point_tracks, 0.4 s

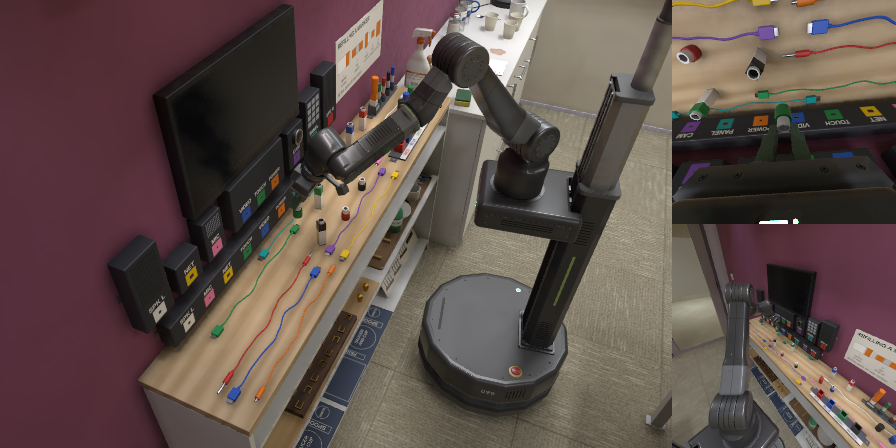R -106 -59 1473, -38 55 74, -42 61 -67, 17. Base. Camera 1113, 0 -74 -67
0: (311.4, 173.2, 1.385)
1: (298.9, 196.9, 1.486)
2: (292.3, 205.0, 1.461)
base: (0.000, 0.000, 0.000)

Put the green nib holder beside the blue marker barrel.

0: (325.5, 150.6, 1.458)
1: (312.7, 174.9, 1.559)
2: (307.0, 181.7, 1.535)
